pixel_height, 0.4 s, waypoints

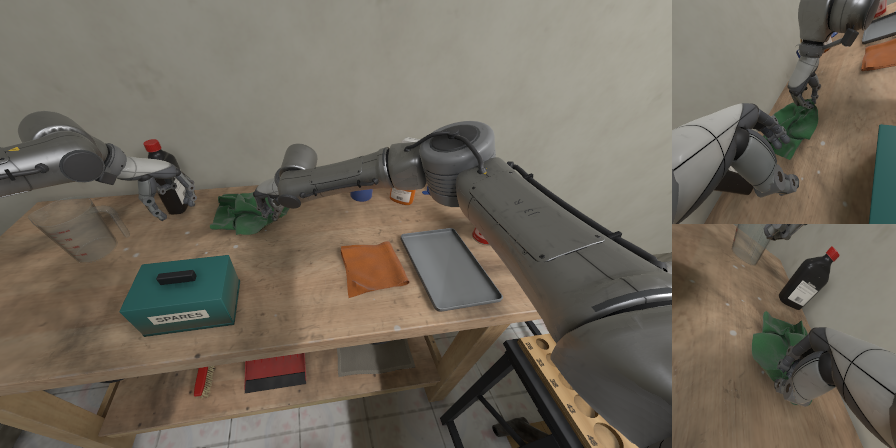R -183 521 606, 2 100 8, -88 -2 47, 0, tips 18 46 132, 25 61 135, 6 60 134, -11 47 60. L -375 400 497, 1 100 0, -53 0 -85, 50, tips 13 -18 134, 25 -84 135, 7 -84 136, -11 -44 72. Base. Head -8 42. Camera 733, 0 67 74, 100 0 0

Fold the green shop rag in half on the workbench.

R283219219496502501501t500509497i499494498m500494498r500500500 L175206333500500500501t500500500i500500500m500500500r500500499 B500500500
